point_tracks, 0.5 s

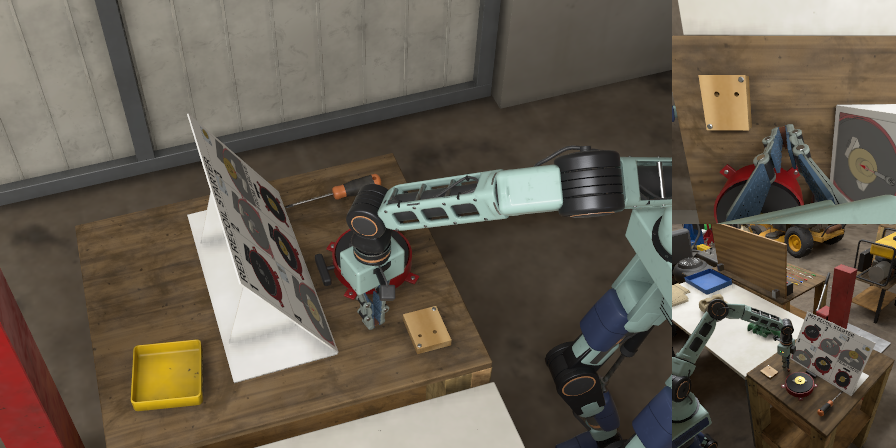R 68 167 1742, 4 67 74, -85 41 -32, 9. Base. Camera 1434, -4 -67 -75
0: (371.7, 273.3, 1.653)
1: (379.3, 311.2, 1.747)
2: (365.7, 318.3, 1.737)
base: (0.000, 0.000, 0.000)

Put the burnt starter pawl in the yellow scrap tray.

0: (371.8, 269.9, 1.646)
1: (377.1, 309.3, 1.738)
2: (367.8, 314.2, 1.732)
